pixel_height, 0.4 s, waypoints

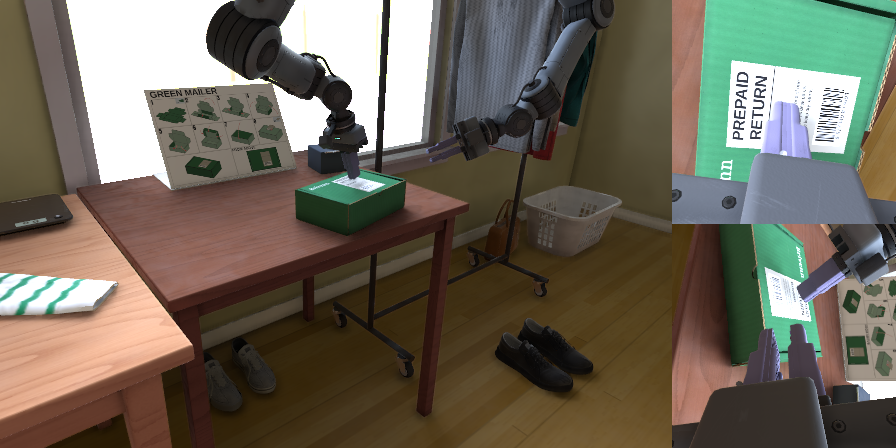R 242 274 1098, -92 38 -11, -40 -86 31, 12. L 49 326 1113, 24 95 20, 77 -7 -64, 0. Base. Camera 429, 1 39 92, 100 -1 0

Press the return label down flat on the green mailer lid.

R432154155 L368180091 B500500500
